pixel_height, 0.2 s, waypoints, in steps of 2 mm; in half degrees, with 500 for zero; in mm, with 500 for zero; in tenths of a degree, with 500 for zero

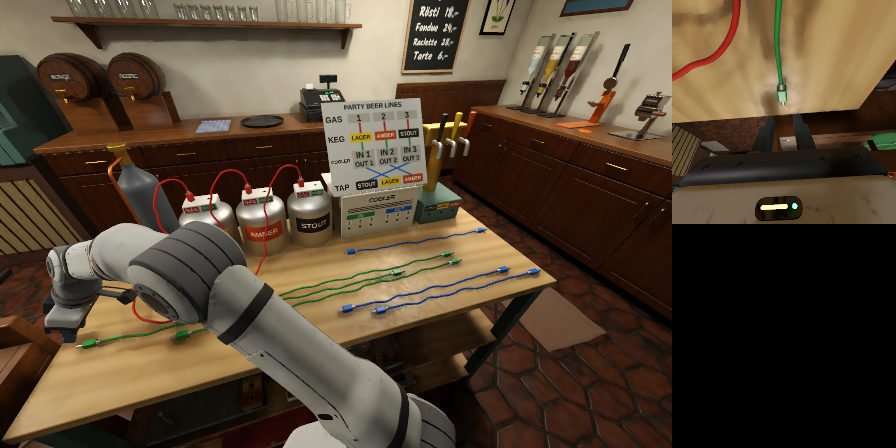R -607 527 294, -48 86 -14, 28 0 -96, 27. Base. Camera 1396, 0 60 80, 100 0 0

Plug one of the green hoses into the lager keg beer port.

R076330433 B500500500
